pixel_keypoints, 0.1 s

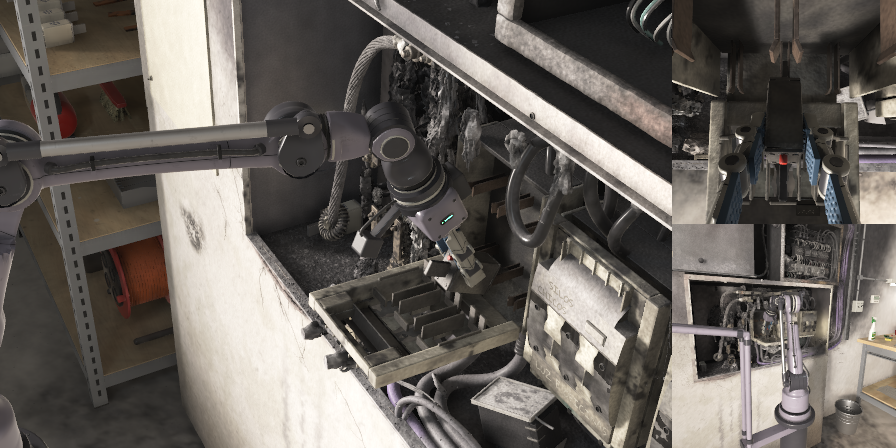R 153 46 1166, 41 60 69, 46 51 -72, 30. Camera 935, 1 -82 -57

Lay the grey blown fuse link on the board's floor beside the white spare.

R590465500616543496632567505
